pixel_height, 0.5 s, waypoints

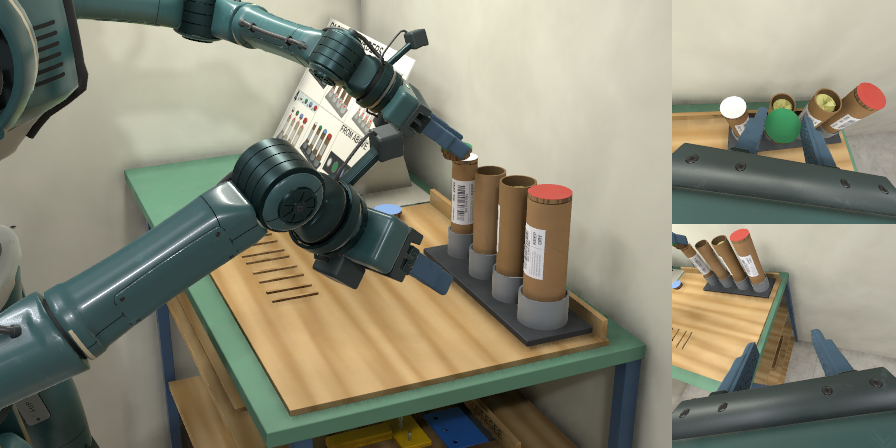R 61 413 869, 56 64 53, 70 -1 -71, 67. L 157 431 1317, 79 62 6, 8 0 -100, 42. Base. Camera 656, -1 38 92, 100 3 0

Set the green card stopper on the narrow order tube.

R409269243 L489151209499500500494
